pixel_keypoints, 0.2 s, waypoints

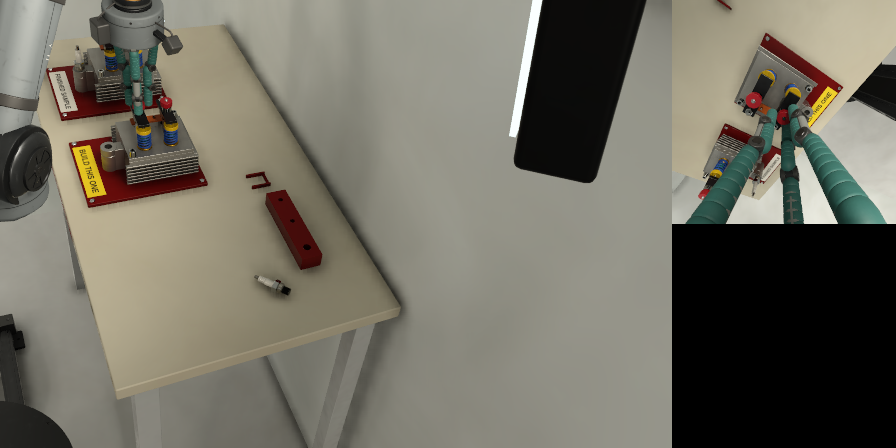R -366 -227 1301, -15 70 70, 16 71 -68, 22. Base. Camera 1808, 15 -70 -70

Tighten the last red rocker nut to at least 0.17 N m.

R300232500304307498303325501 B500500500
